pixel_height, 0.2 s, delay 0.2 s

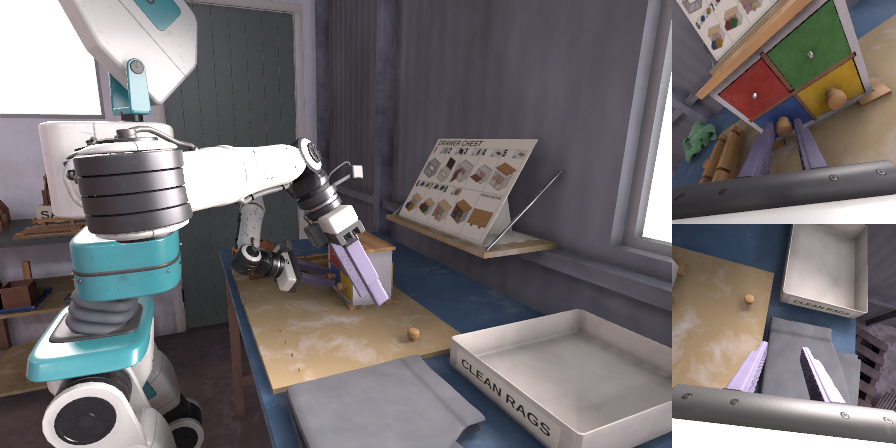R 60 266 632, 47 88 4, 36 -15 -92, 55. L -27 395 1055, 77 37 52, 32 48 -82, 33. Base. Camera 448, 0 22 98, 100 0 0

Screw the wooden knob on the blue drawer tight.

R369291182500500500500 L326276052398500462500 B500500500
